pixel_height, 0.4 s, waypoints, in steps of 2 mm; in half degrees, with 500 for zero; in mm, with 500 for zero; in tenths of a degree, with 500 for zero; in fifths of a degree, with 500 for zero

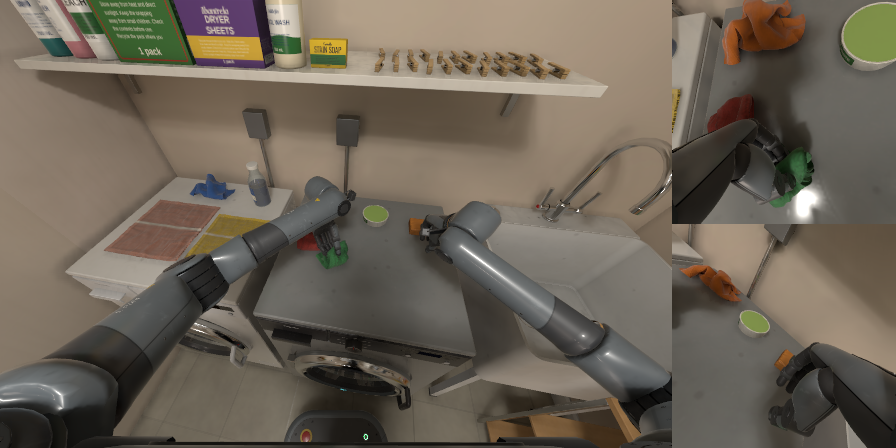R 274 520 428, -1 100 1, 8 0 100, 28, tips 17 24 124, 26 69 125, 6 69 125, -15 69 121. L 1 586 448, 36 75 -56, 41 -67 -62, 7, tips 17 -36 123, 25 -59 124, 6 -59 124, -13 -55 121. Base. Head 0 46. Camera 1478, 0 72 70, 100 0 0

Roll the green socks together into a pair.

R426242479500500500499t500500500i500500500m500499500r500500501 L332247443497500498493t501487496i499508497m500504499r500500500
